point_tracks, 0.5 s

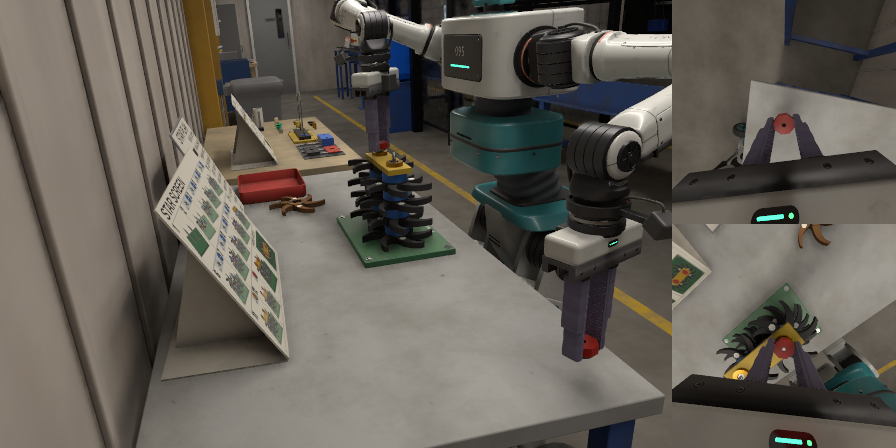R 101 -185 1228, 8 93 35, 59 -32 74, 34. L 327 158 696, 8 93 35, -86 24 -46, 34. Base. Camera 1272, -8 -93 -35
0: (375.5, 90.7, 1.186)
1: (372.0, 145.9, 1.208)
2: (384.3, 140.9, 1.248)
10: (591.1, 259.8, 0.654)
11: (569.2, 349.8, 0.684)
12: (595.6, 335.6, 0.709)
base: (0.000, 0.000, 0.000)

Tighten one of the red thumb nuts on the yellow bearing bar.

0: (375.6, 90.8, 1.187)
1: (367.8, 146.3, 1.209)
2: (388.8, 140.8, 1.247)
10: (591.3, 259.7, 0.654)
11: (577.8, 345.1, 0.691)
12: (587.7, 339.8, 0.701)
